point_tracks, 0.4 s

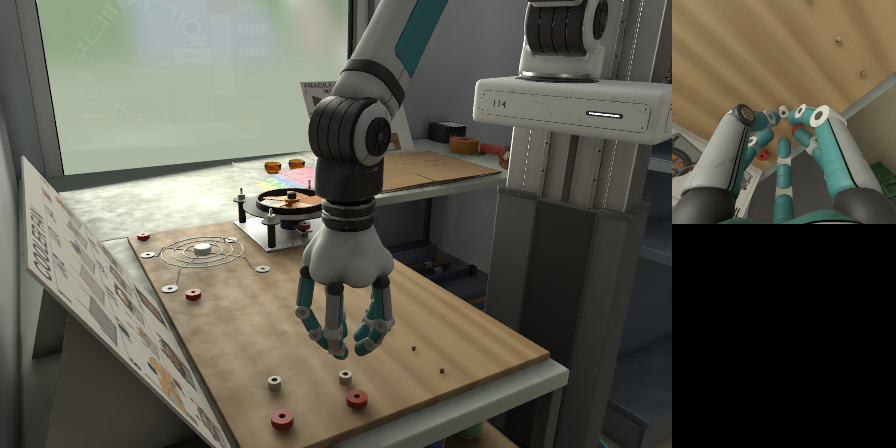R 13 139 650, -1 94 34, 31 32 -89, 26, tips 0 -21 146, 20 -7 147, 13 17 147, -12 17 147, -20 -7 147. Base. Camera 1243, 1 -94 -33
0: (346.9, 246.0, 0.610)
1: (339.3, 327.7, 0.671)
2: (351.7, 347.2, 0.630)
3: (0.000, -0.021, 0.146)
4: (0.020, -0.007, 0.147)
5: (0.013, 0.017, 0.147)
6: (-0.012, 0.017, 0.147)
7: (-0.020, -0.007, 0.147)
base: (0.000, 0.000, 0.000)

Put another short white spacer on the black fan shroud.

0: (345.6, 273.9, 0.622)
1: (338.2, 351.6, 0.683)
2: (350.3, 372.3, 0.642)
7: (-0.021, -0.007, 0.146)
